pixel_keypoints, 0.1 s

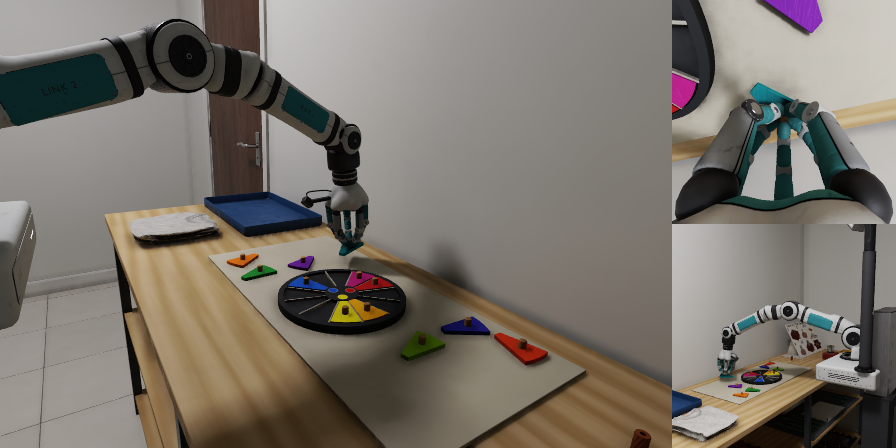R 33 38 1026, 8 92 38, 56 -36 75, 7, tips 0 -12 147, 11 -4 147, 7 9 147, -7 9 147, -11 -4 147. Base. Camera 386, 3 -96 -28

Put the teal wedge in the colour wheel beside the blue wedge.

R503449476508518487512513482t500506497i490503495m494492495r505494496l510503494 B500500500
